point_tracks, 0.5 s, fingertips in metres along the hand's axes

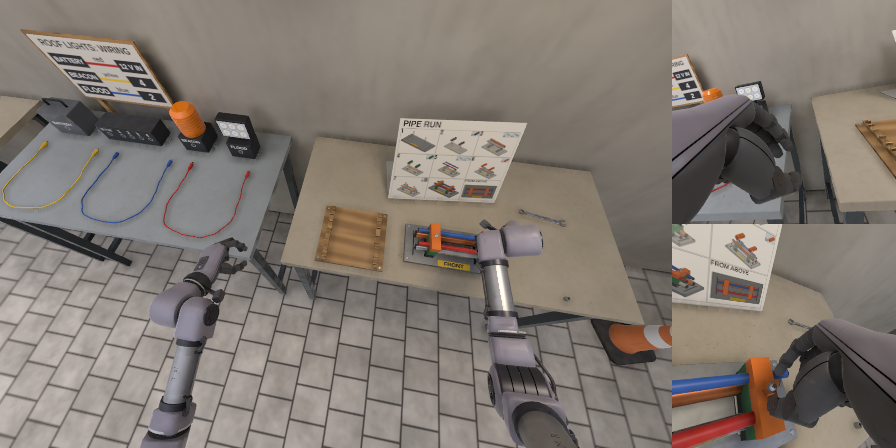R 505 56 804, 0 45 89, 76 -58 30, 14, tips 14 26 124, 22 66 125, 5 44 74, -11 40 66, -27 38 59. L -273 94 738, 41 8 91, 15 98 -15, 26, tips 15 -26 124, 22 -67 125, 5 -68 125, -11 -40 66, -27 -37 60. Base. Head 0 63. Camera 853, 0 -45 -89
0: (518.6, 223.8, 0.697)
1: (490.9, 244.0, 0.799)
2: (497.0, 237.5, 0.809)
3 thumb: (0.014, 0.026, 0.124)
4 index: (0.022, 0.066, 0.125)
5 middle: (0.005, 0.044, 0.074)
6 ring: (-0.011, 0.040, 0.066)
7 little: (-0.027, 0.038, 0.059)
10: (205.3, 257.1, 0.629)
11: (242.1, 263.1, 0.735)
12: (240.6, 247.4, 0.742)
13 thumb: (0.015, -0.026, 0.124)
14 index: (0.022, -0.067, 0.125)
15 middle: (0.005, -0.068, 0.125)
16 ring: (-0.011, -0.040, 0.066)
17 little: (-0.027, -0.037, 0.060)
base: (0.000, 0.000, 0.000)
head: (-0.001, 1.099)

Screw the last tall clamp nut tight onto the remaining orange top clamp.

0: (558.4, 227.4, 0.655)
1: (525.7, 249.3, 0.756)
2: (528.2, 240.3, 0.769)
3 thumb: (0.015, 0.026, 0.124)
5 middle: (0.005, 0.044, 0.073)
10: (205.4, 257.0, 0.629)
11: (242.2, 263.1, 0.735)
12: (240.7, 247.3, 0.742)
14 index: (0.023, -0.067, 0.125)
16 ring: (-0.012, -0.040, 0.065)
